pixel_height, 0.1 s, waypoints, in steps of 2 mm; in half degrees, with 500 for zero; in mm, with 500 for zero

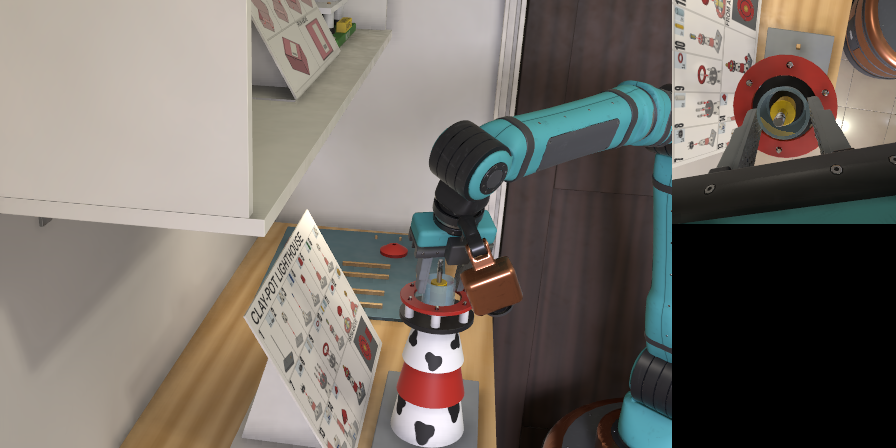R 169 525 1096, -6 94 33, 98 0 19, 48. Camera 1557, 1 37 93, 100 -3 0

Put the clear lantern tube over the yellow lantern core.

R439284514501500500498
